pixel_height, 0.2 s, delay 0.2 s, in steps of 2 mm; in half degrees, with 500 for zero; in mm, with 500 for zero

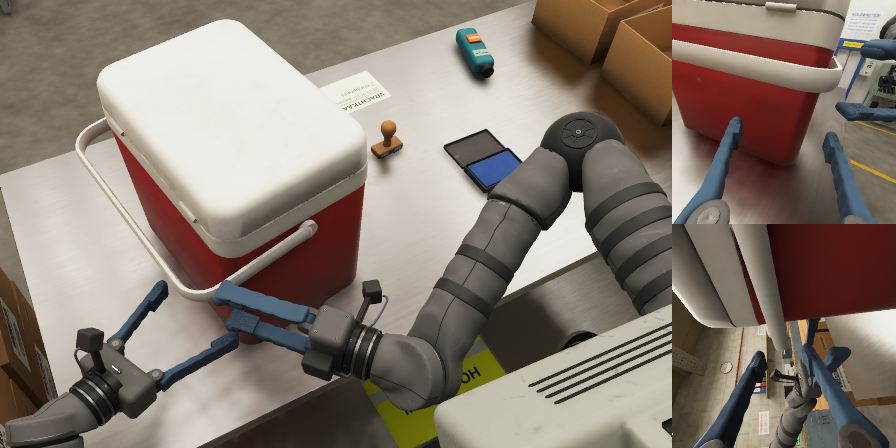R -129 721 444, -92 5 38, 8 99 6, 56. L -200 809 486, 58 17 80, 81 0 -59, 124. Camera 1822, 0 78 63, 100 0 0

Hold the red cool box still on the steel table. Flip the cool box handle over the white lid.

R224304550500500500500 L200310504500500500500
